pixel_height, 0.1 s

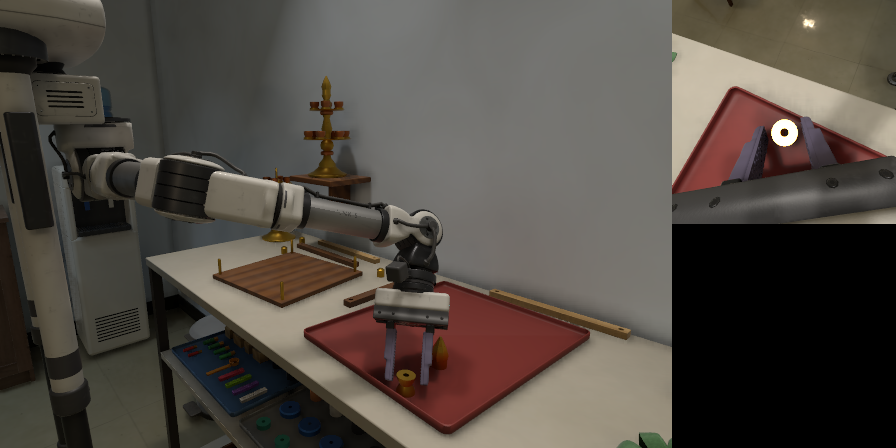R 101 355 554, -14 82 -55, -97 0 25, 40. Base. Camera 387, 0 22 97, 100 1 0

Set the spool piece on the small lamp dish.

R405373032500500500475 B500500500
